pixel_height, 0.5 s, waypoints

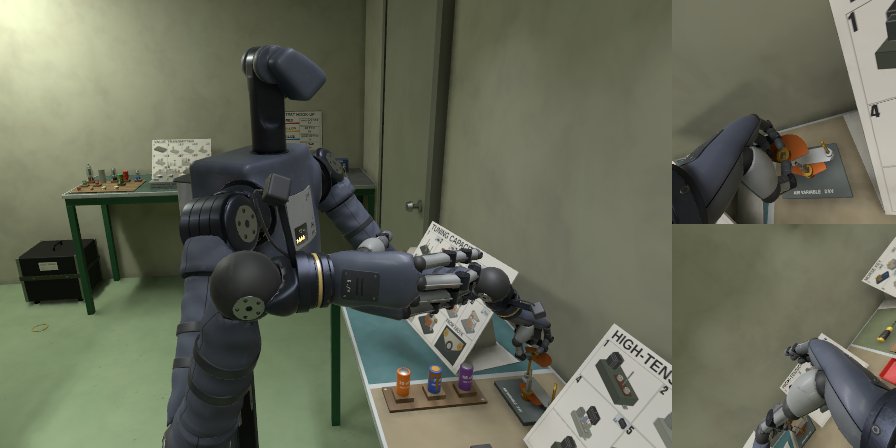R 109 201 510, 62 4 79, 79 1 -62, 96, tips 15 -12 123, 21 106 124, 4 106 125, -13 107 122, -28 104 102. L 438 602 858, 8 99 -9, -90 4 -44, 9, tips 18 -30 107, 18 -62 108, 7 -45 64, -10 -42 57, -22 -41 52. Base. Camera 711, 0 32 95, 100 0 0

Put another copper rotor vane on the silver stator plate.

R425248510 L530372074498498495491t500497498i501506497m500500500r500500500l501500499 B500500500
